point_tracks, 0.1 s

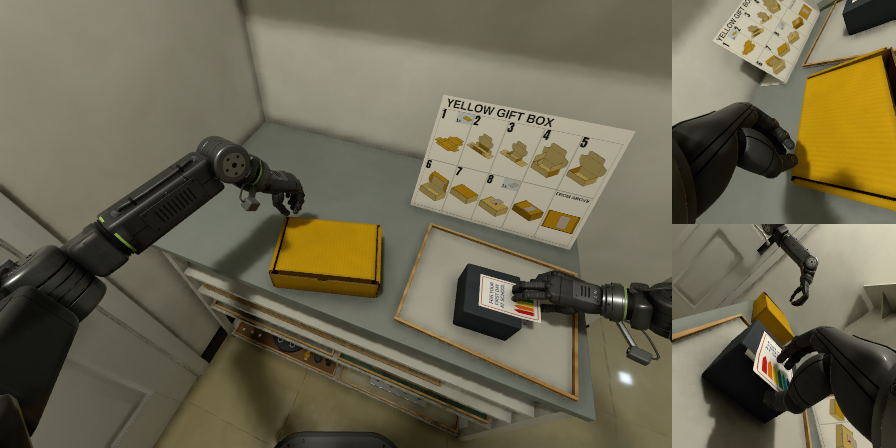R 383 155 610, -36 33 87, -85 -51 -15, 36, tips 13 15 104, 20 64 105, 5 64 105, -9 33 55, -18 33 50. L -101 -31 676, 0 62 78, -85 41 -33, 6, tips 13 -31 104, 18 -49 105, 3 -49 105, -11 -50 102, -23 -51 92. Base. Camera 1421, 0 -63 -78
0: (591.3, 292.5, 0.505)
1: (536.3, 306.9, 0.614)
2: (515.3, 293.6, 0.606)
3: (0.013, 0.015, 0.104)
4: (0.020, 0.064, 0.105)
5: (0.005, 0.064, 0.105)
6: (-0.009, 0.033, 0.055)
7: (-0.018, 0.033, 0.050)
10: (282.1, 167.8, 0.582)
11: (284.2, 211.5, 0.672)
12: (294.6, 206.9, 0.680)
13: (0.013, -0.031, 0.104)
14: (0.018, -0.049, 0.105)
15: (0.003, -0.049, 0.105)
16: (-0.011, -0.050, 0.102)
17: (-0.023, -0.051, 0.092)
base: (0.000, 0.000, 0.000)

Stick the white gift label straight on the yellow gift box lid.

0: (592.8, 291.8, 0.503)
1: (535.7, 305.3, 0.612)
2: (518.0, 294.1, 0.605)
3: (0.013, 0.020, 0.104)
4: (0.020, 0.060, 0.105)
5: (0.005, 0.060, 0.105)
7: (-0.018, 0.033, 0.051)
10: (282.1, 167.8, 0.582)
11: (283.9, 211.6, 0.672)
12: (294.8, 206.8, 0.681)
13: (0.013, -0.029, 0.104)
15: (0.003, -0.050, 0.105)
16: (-0.011, -0.051, 0.102)
